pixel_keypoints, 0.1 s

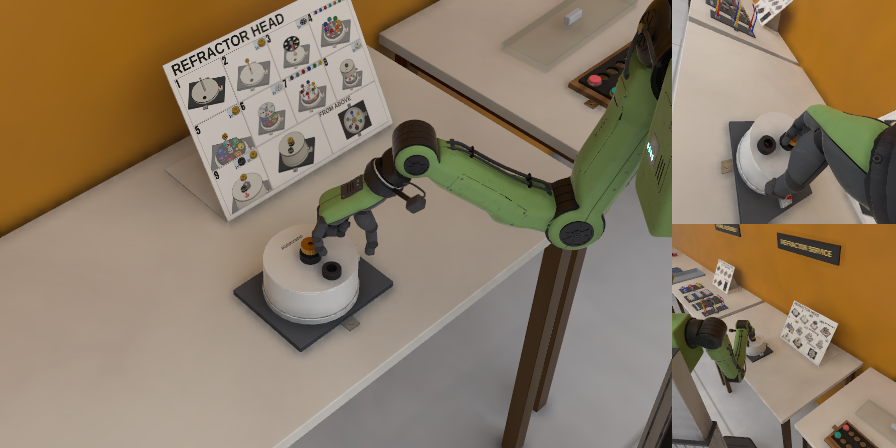R 10 39 1628, -1 71 70, -100 1 -3, 42, tips 16 4 125, 17 78 126, 6 43 74, -10 41 66. Base. Camera 1286, 1 -71 -70

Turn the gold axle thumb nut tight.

R497455500516535500475537499t500500500i500511500m500500500r500500500 B500500500
